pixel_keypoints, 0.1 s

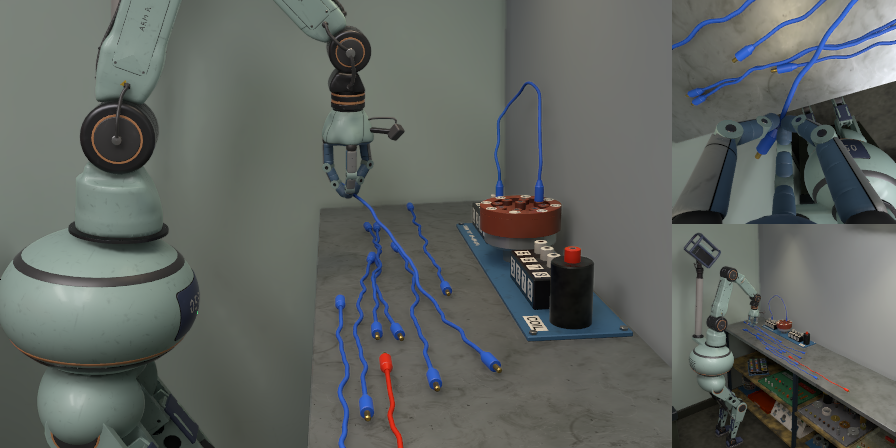R 20 -63 1396, 0 94 35, -77 22 -59, 1, tips 0 -15 146, 5 2 147, -4 3 147. Base. Camera 432, -5 -97 -25

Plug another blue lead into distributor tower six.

R516340509536425521511444498t500535475i459478453m539477454
